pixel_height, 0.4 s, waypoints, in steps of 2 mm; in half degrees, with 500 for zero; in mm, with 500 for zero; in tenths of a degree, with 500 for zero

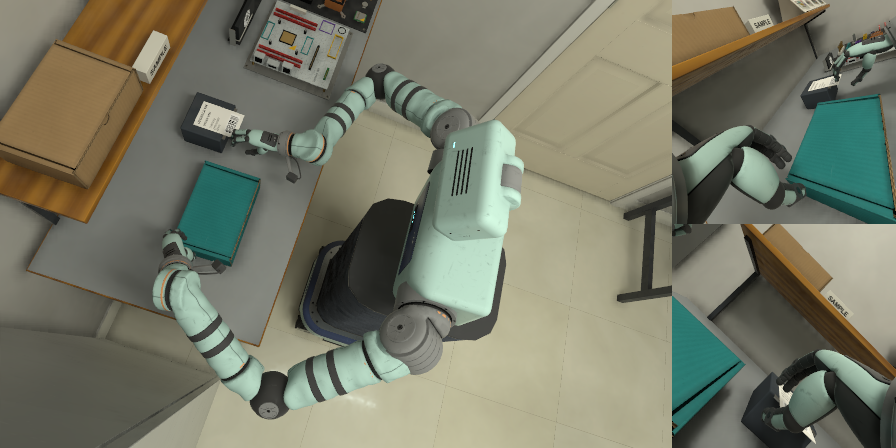R -53 1041 519, -56 82 11, -78 -57 24, 32, tips 13 17 105, 18 61 105, 4 61 105. L -156 996 237, 17 96 20, 59 7 -81, 30, tips 13 -18 104, 18 -60 105, 4 -61 105. Base. Camera 1961, 18 94 29, 98 -19 0

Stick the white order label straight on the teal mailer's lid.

R241126452510502512500t500499500i500500500m500500500 L186246482500500500501t500500500i500500500m500500500 B500500500
